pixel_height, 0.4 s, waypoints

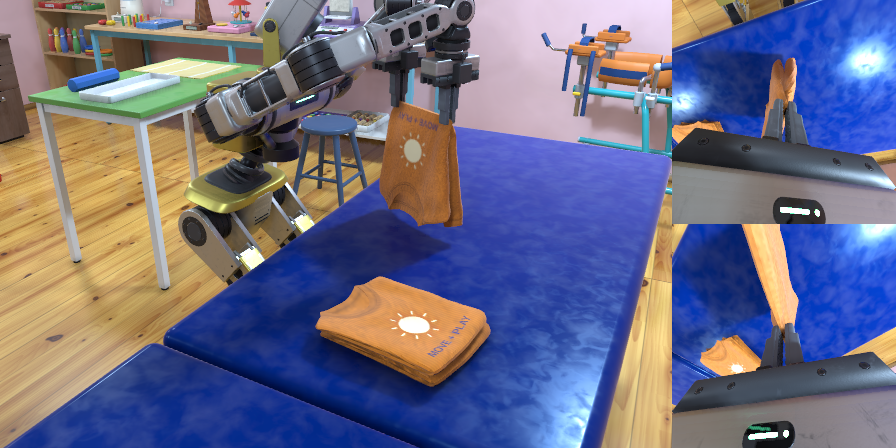R 221 343 1214, 0 100 0, 85 0 52, 6. L 134 343 1353, 0 100 0, 85 0 53, 6. Base. Camera 615, -1 43 90, 100 1 0

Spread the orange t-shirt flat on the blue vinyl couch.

R435118275500528500501 L403098275500529500499 B500500500
